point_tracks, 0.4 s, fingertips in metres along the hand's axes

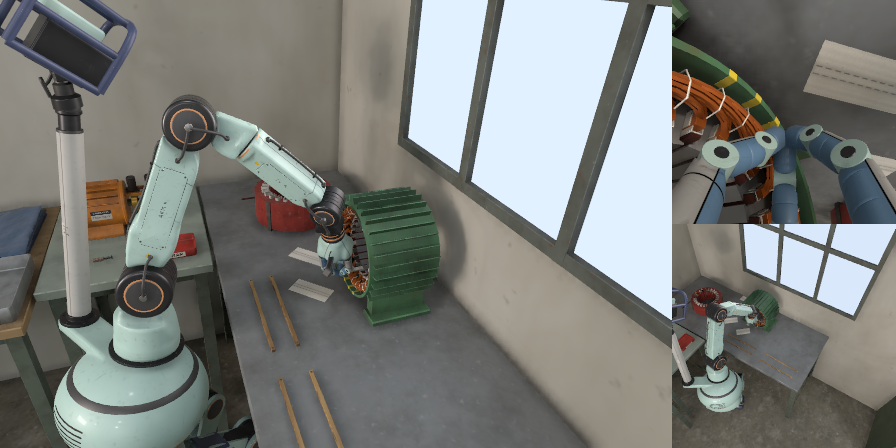R 10 126 1257, 12 66 74, -75 -43 50, 0, tips 0 -6 148, 7 4 147, -6 4 148. Base. Camera 810, 2 -87 -50
0: (333.6, 241.5, 1.168)
1: (341.7, 271.1, 1.252)
2: (336.1, 267.5, 1.262)
3 thumb: (0.000, -0.006, 0.148)
4 index: (0.007, 0.004, 0.147)
5 middle: (-0.006, 0.004, 0.148)
base: (0.000, 0.000, 0.000)

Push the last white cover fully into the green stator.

0: (341.2, 240.5, 1.174)
1: (352.9, 268.1, 1.259)
2: (347.4, 264.8, 1.270)
3 thumb: (0.000, -0.001, 0.145)
4 index: (-0.001, 0.000, 0.143)
5 middle: (0.001, -0.001, 0.144)
